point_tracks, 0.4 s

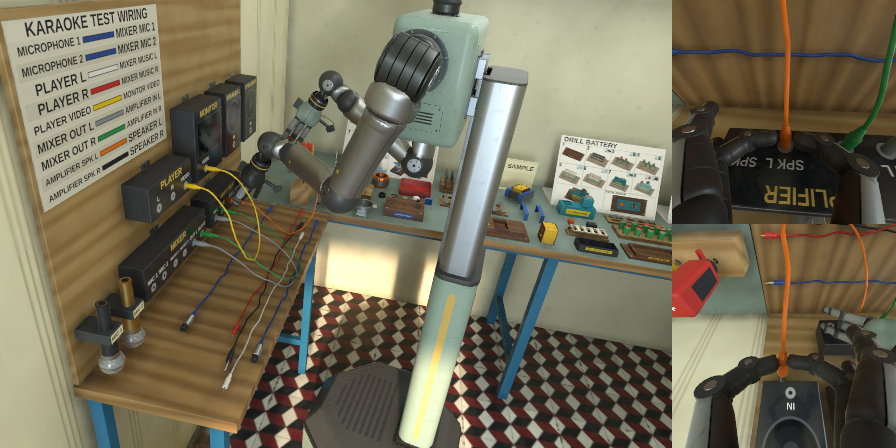R -149 -283 1591, -57 65 50, -15 52 -84, 7, tips 0 -14 130, 23 76 145, 0 10 132, -23 77 146. L -306 -72 1525, -49 69 54, -26 47 -84, 16, tips 0 19 130, 23 -79 145, 0 -14 131, -23 -79 144. Base. Camera 821, 9 -87 -48
0: (309.9, 110.4, 1.531)
1: (291.2, 136.6, 1.603)
2: (289.3, 139.6, 1.580)
3: (0.000, -0.014, 0.130)
4: (0.023, 0.076, 0.145)
5: (0.000, 0.010, 0.132)
6: (-0.023, 0.077, 0.146)
10: (254.1, 172.4, 1.461)
11: (236.6, 202.7, 1.510)
12: (241.5, 198.0, 1.540)
13: (0.000, 0.019, 0.130)
14: (0.023, -0.079, 0.145)
15: (0.000, -0.014, 0.131)
16: (-0.023, -0.079, 0.144)
base: (0.000, 0.000, 0.000)

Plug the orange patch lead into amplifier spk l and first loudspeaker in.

0: (310.0, 110.4, 1.531)
1: (291.0, 136.9, 1.599)
2: (289.6, 139.1, 1.583)
3: (0.000, -0.004, 0.123)
5: (0.000, -0.006, 0.121)
6: (-0.023, 0.077, 0.145)
10: (267.3, 168.9, 1.446)
11: (248.9, 200.0, 1.494)
12: (254.2, 194.6, 1.528)
13: (0.000, 0.020, 0.129)
14: (0.023, -0.100, 0.131)
15: (0.000, -0.018, 0.130)
16: (-0.023, -0.102, 0.130)
